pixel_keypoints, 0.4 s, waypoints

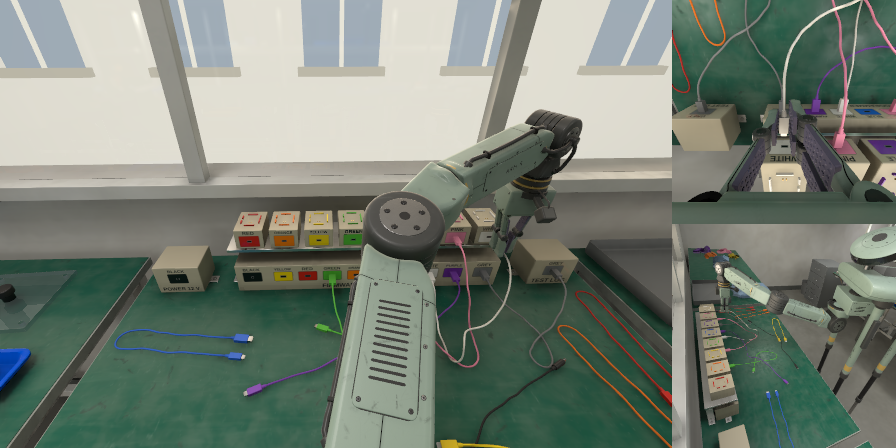R 363 44 677, 0 81 59, -100 2 -3, 12. Base. Camera 568, 0 -84 -54

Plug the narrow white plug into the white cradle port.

R681458516666528515657528516 B500500500
